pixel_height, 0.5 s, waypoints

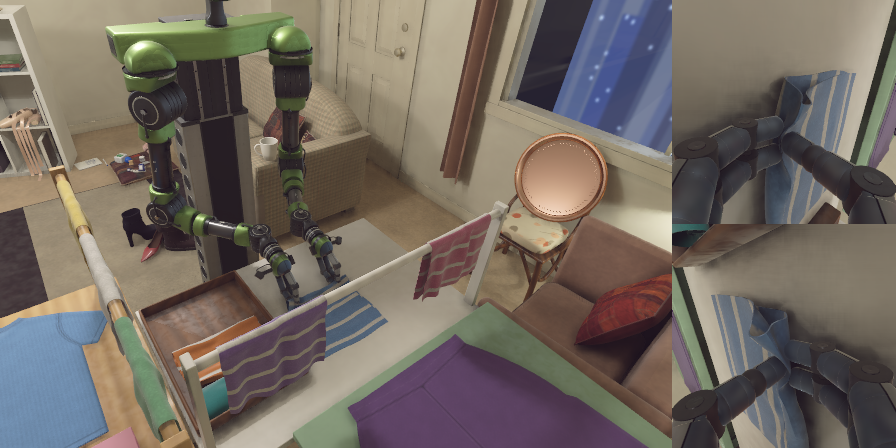R -79 972 914, 44 67 -60, -37 74 56, 0, tips 0 -7 143, 12 9 145, -12 9 145. L 47 971 1010, 45 67 -60, 40 -75 -53, 0, tips 0 7 143, 12 -9 145, -12 -8 145. Base. Camera 1004, 3 59 80, 100 -5 0

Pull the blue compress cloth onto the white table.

R294298029t500500499i500499498m500499499 L335278030500500500500t500500499i500501499m500500499 B500500500
